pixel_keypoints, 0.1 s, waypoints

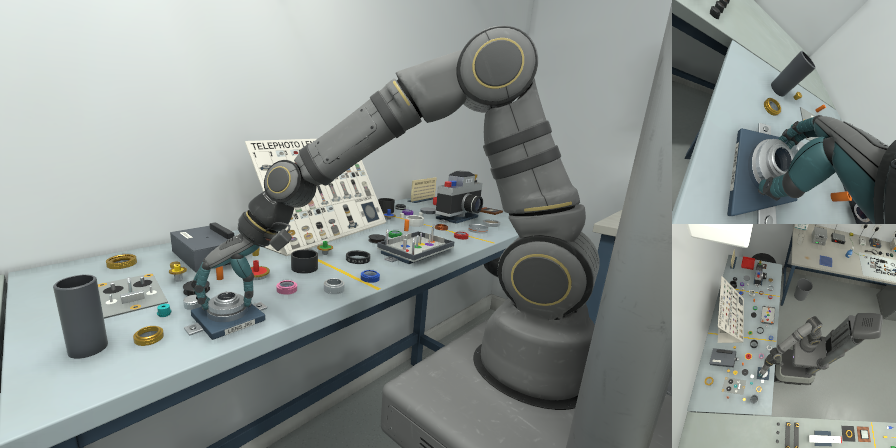R -177 124 586, -1 96 27, -100 0 -6, 51, tips 12 8 105, 21 71 105, 6 72 105. Base. Camera 314, 2 -96 -27

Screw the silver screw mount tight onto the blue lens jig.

R386507501405619476378607524t504527495i498485499m499484497 B500500500
